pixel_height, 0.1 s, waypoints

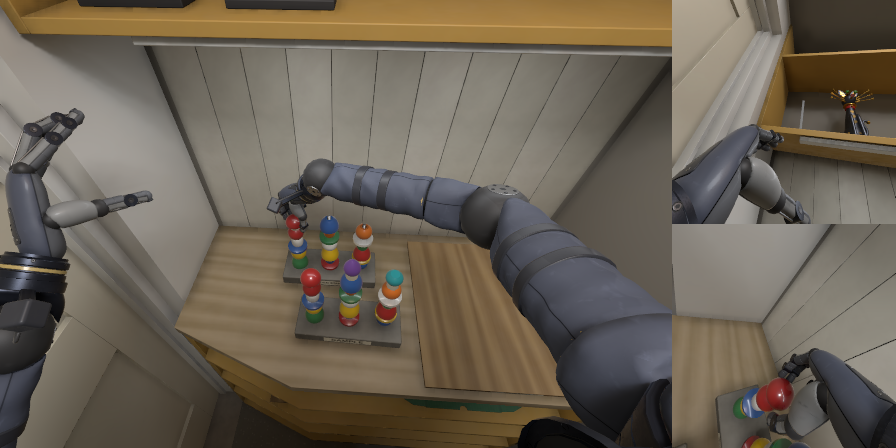R -106 569 538, 1 100 0, -65 1 76, 50, tips 14 14 124, 24 79 125, 6 79 125, -10 41 58, -21 40 53. L -293 233 327, 49 3 87, 48 82 -30, 96, tips 15 12 123, 21 -106 124, 4 -106 125, -13 -107 122, -28 -104 102. Camera 787, 0 73 68, 100 0 0

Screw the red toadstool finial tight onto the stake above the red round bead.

R294219220500453501501t501500500i500500500m500500500r500499505l500500504 L109160553
